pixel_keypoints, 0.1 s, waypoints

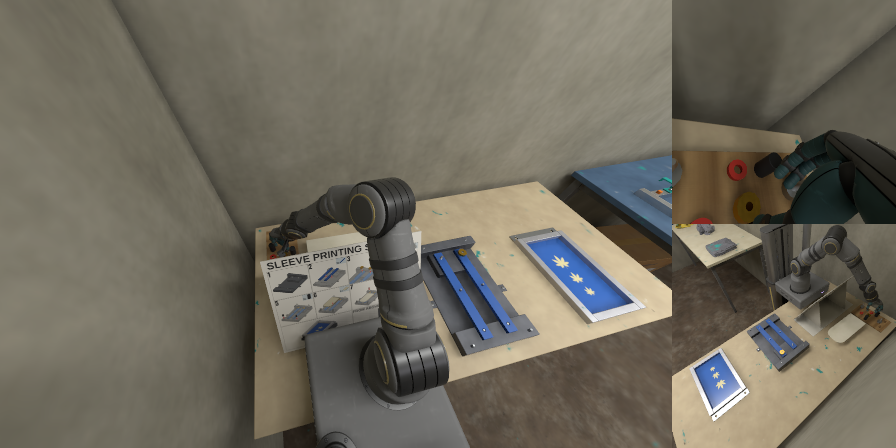R -195 81 803, 0 64 77, -80 -46 38, 36, tips 12 15 104, 18 63 105, 3 63 105. Base. Camera 736, 0 -64 -77

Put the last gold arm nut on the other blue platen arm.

R441505517454543512441528517t500499500i500500500m500501500 B500500500
